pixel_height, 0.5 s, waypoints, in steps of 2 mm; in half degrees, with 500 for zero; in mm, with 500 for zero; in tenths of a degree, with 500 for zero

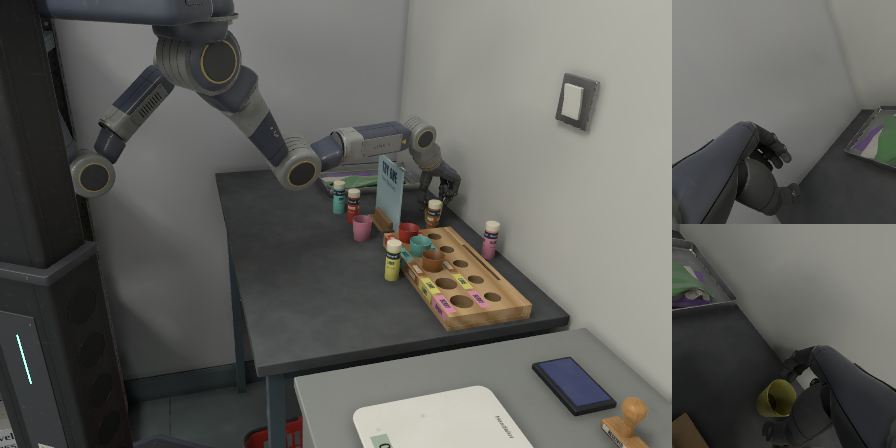R 263 538 1245, -3 100 4, 79 0 61, 60, tips 15 9 125, 24 84 125, 6 84 126, -10 40 66, -21 39 60. L -249 339 1373, 31 89 34, -20 41 -89, 28, tips 15 -25 125, 21 -68 126, 4 -68 125, -12 -69 121, -27 -71 109. Base. Camera 1451, 1 44 90, 100 -3 0

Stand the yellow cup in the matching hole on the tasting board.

R433203454500500500491t500504500i499495500m500495500r500500500l500500500 L235106556500500500501t499501500i500500500m500500500r500500500l500500500 B500500500
